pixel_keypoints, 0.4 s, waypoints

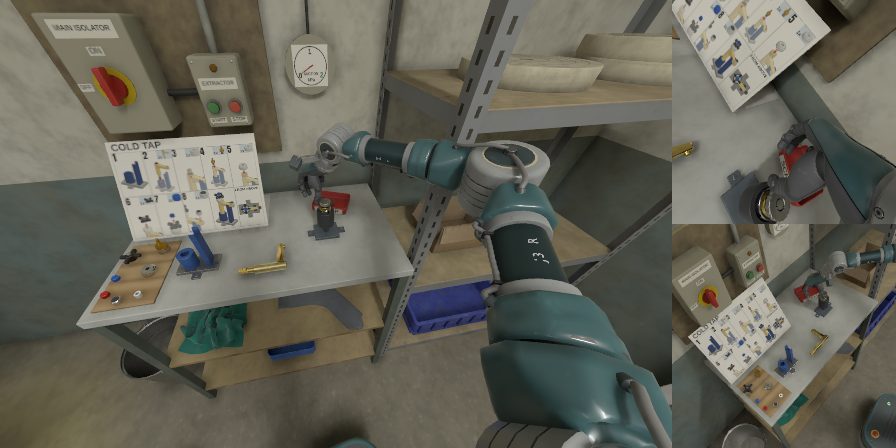R -74 -86 695, 0 75 66, -61 -52 59, 40, tips 17 20 124, 24 74 125, 6 75 125, -10 40 66, -22 39 60. Camera 525, 0 -74 -67

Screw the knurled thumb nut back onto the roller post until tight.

R486406486494466495483455484t497500500m500500500r500500500l500500499
